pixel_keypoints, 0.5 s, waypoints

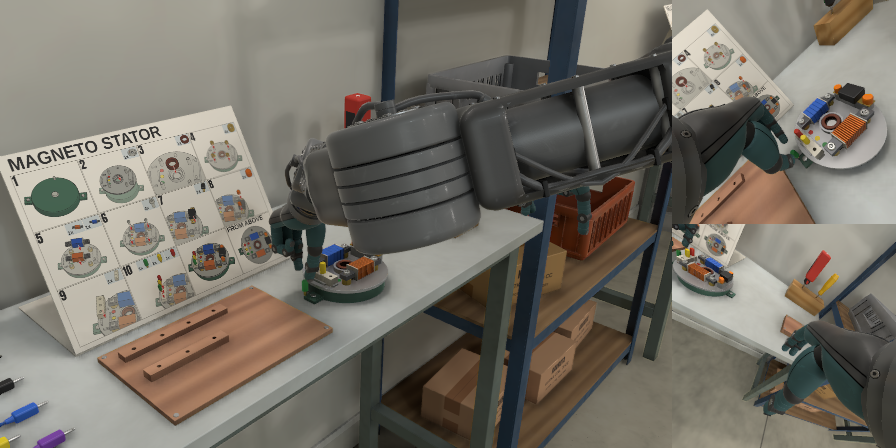R 357 -13 1057, -1 91 41, -64 -32 70, 86, tips 15 -4 125, 24 97 125, 6 98 125, -10 40 66. L -50 67 1002, 1 90 44, 51 37 -78, 10, tips 15 -29 124, 15 -65 125, 6 -43 74, -10 -40 66. Base. Camera 529, 1 -91 -41

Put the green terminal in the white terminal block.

R728381500748504498688471501t500500500i501500500m500500500r500500500 L465480511472590512464578508t500501500i500500500m500500500r500500499 B500500500
